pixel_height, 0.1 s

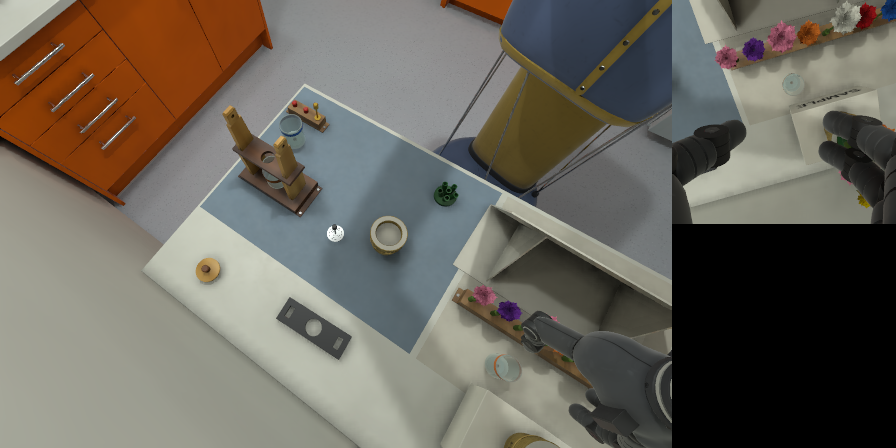R 276 473 -48, 7 100 -1, 58 -5 -81, 68, tips 0 -46 174, 15 44 175, -15 44 175. Base. Camera 782, -4 94 33, 100 4 0

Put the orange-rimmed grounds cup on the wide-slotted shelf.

R569385294511491491501t500500500i500500500m500500500 B500500500
